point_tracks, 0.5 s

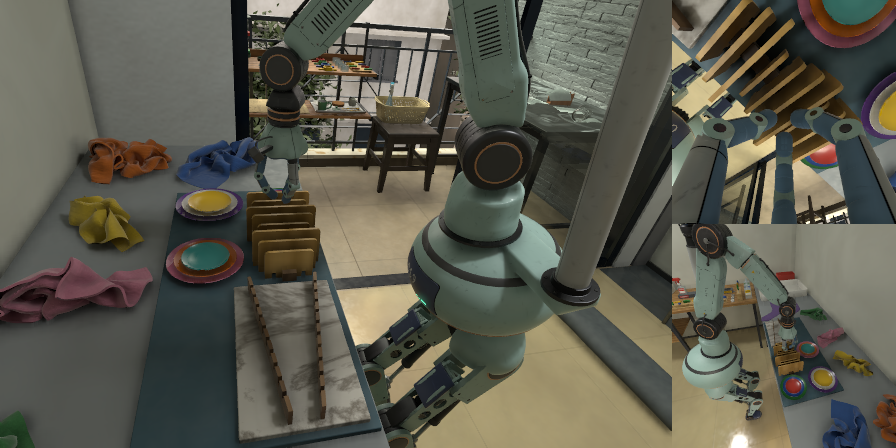R -112 -64 847, -9 84 54, -56 -49 67, 17, tips 0 -17 147, 14 8 147, -14 8 146. Base. Camera 548, 9 -84 -53
0: (282.3, 136.5, 0.783)
1: (285.3, 195.8, 0.835)
2: (276.9, 188.0, 0.860)
3: (0.000, -0.017, 0.147)
4: (0.014, 0.008, 0.147)
5: (-0.014, 0.008, 0.146)
base: (0.000, 0.000, 0.000)

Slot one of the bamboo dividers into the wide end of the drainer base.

0: (284.2, 140.5, 0.812)
1: (284.2, 197.9, 0.861)
2: (281.7, 189.5, 0.891)
4: (0.015, 0.008, 0.147)
5: (-0.015, 0.008, 0.147)
